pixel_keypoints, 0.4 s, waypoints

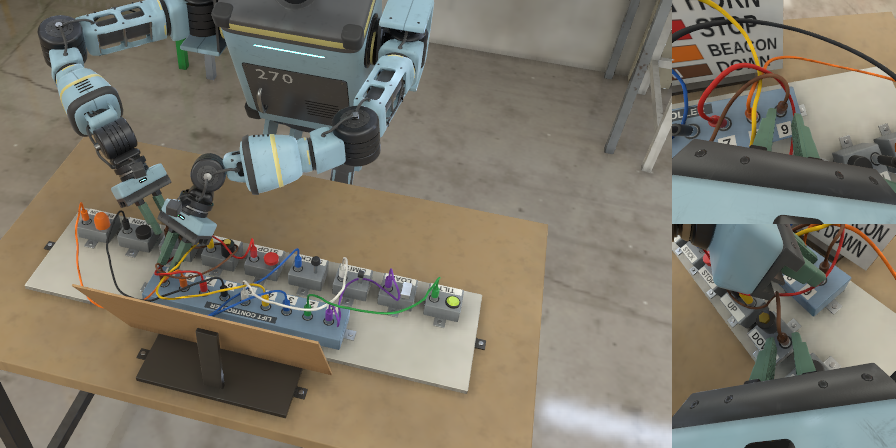R -373 2 1603, 43 87 23, -71 48 -52, 23. L -343 81 1523, -43 88 19, -77 -47 43, 23. Base. Camera 1234, 4 -71 -71

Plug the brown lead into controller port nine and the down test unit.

R288371486322440486304453487 L402382508371453508386468509 B500500500
